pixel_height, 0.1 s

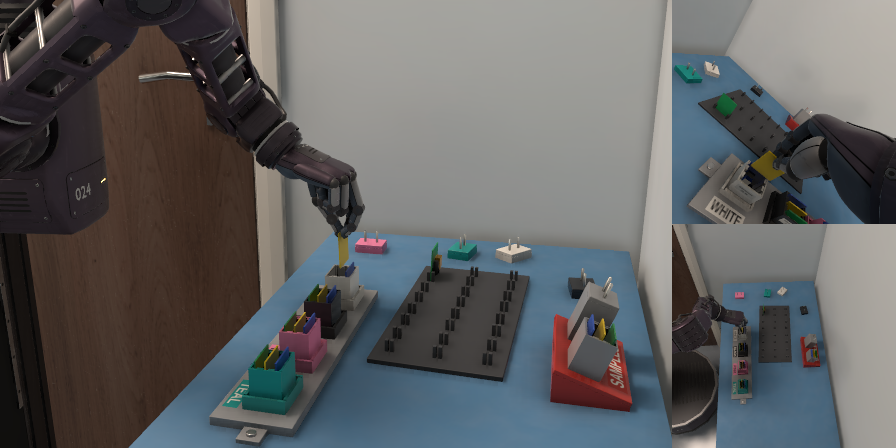R 2 290 922, 19 98 -5, 94 -19 -27, 0, tips 13 37 104, 20 44 105, 5 44 105, -9 35 47, -18 35 43. Base. Camera 400, 0 29 96, 100 2 0

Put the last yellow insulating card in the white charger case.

R340230107500500502500t507538472i494477487m498480487r500500500l500500500 B500500500
